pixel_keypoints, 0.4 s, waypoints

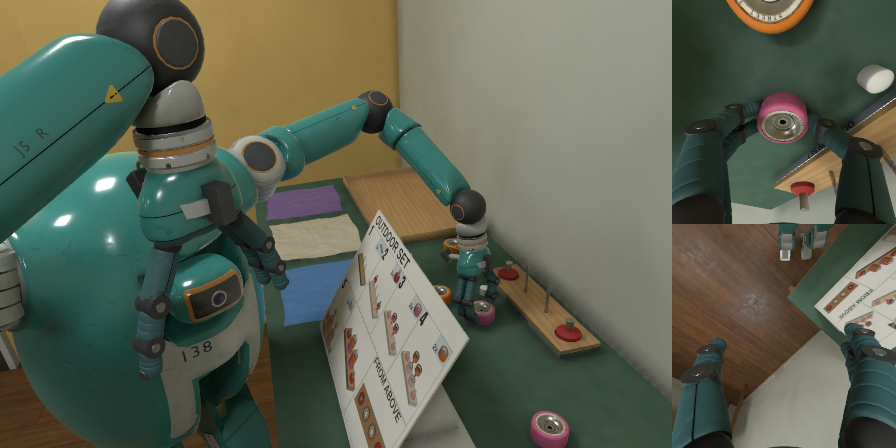R -109 81 441, 9 90 43, 57 -41 71, 126, tips 0 -75 146, 12 74 147, -12 74 147. L 316 185 1039, 20 94 29, 76 -33 55, 49, tips 0 33 145, 12 -32 147, -12 -33 147. Base. Camera 667, -9 -90 -43

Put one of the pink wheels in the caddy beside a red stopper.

R353451500 L637535490651603486636619494t500492498i500507499m500508499 B500500500
